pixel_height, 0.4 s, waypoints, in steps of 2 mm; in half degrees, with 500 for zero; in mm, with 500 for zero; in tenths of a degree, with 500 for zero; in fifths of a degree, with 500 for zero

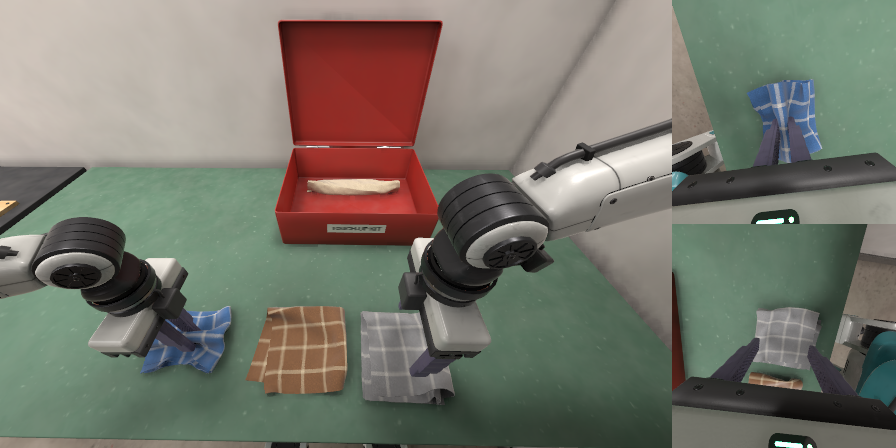R 123 396 137, 0 100 0, -2 0 -100, 90. L -273 463 153, 0 100 -1, 0 1 100, 15. Base. Head 0 46. Camera 1279, 0 72 70, 100 0 0

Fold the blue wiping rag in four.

R411333442 L189338406500499499492 B499500500 E500501
